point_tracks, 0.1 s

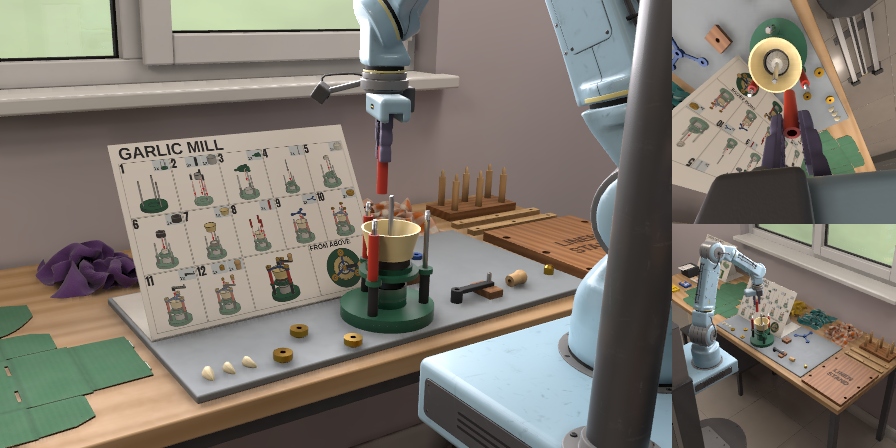R 68 -108 1105, -1 96 28, 16 28 -95, 15. Base. Camera 1252, 1 -96 -29
0: (383.8, 67.8, 1.071)
1: (378.6, 147.9, 1.122)
2: (383.8, 152.4, 1.089)
base: (0.000, 0.000, 0.000)

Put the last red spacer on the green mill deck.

0: (412.6, 51.9, 1.077)
1: (407.1, 132.6, 1.126)
2: (411.0, 136.1, 1.097)
